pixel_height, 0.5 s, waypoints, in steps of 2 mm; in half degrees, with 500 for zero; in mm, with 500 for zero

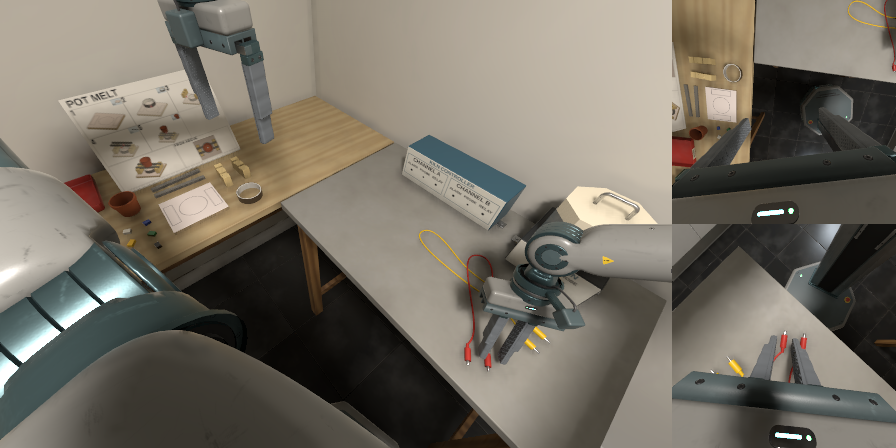R 318 587 161, -9 94 -33, -96 0 28, 27. L -171 238 438, 0 100 0, 82 0 -57, 128. Camera 1482, 0 76 65, 100 0 0

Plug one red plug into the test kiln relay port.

R488355438500500500500 L236121622
